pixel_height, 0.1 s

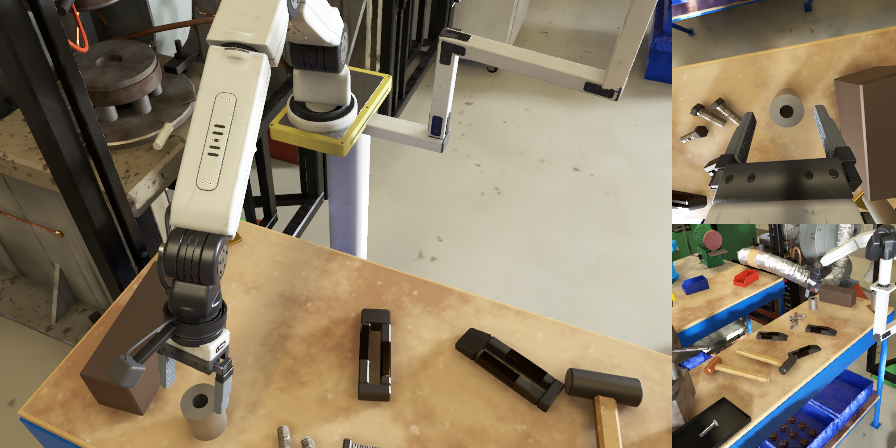R -182 628 343, -14 94 -30, -90 0 43, 68. Camera 726, -1 71 70, 100 2 0

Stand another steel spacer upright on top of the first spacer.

R197397073500500500500
